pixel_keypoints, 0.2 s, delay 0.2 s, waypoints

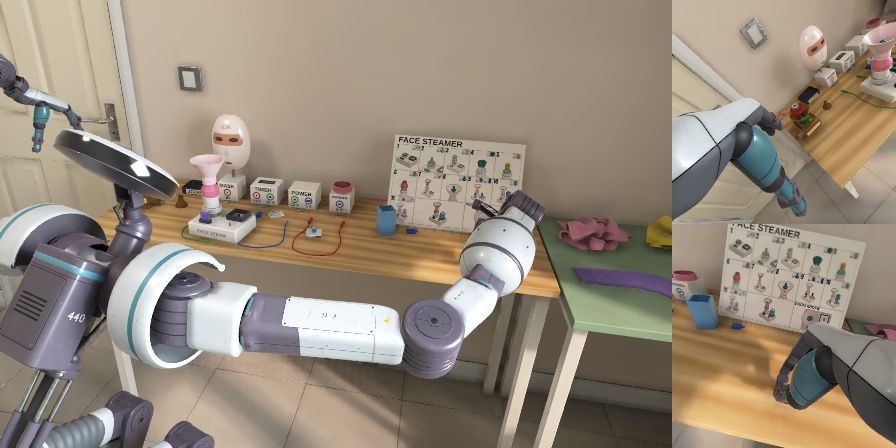R 380 78 1390, -37 76 53, 31 -44 84, 8, tips 21 37 154, 24 76 156, 8 54 93. L -826 -249 1461, -3 90 44, -47 38 -79, 119, tips 21 14 152, 30 -130 154, 6 -130 154. Base. Camera 722, 3 -90 -44

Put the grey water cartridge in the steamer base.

R655483496632535498633530493t501511497i502489496m500500493 L215314500 B500500500
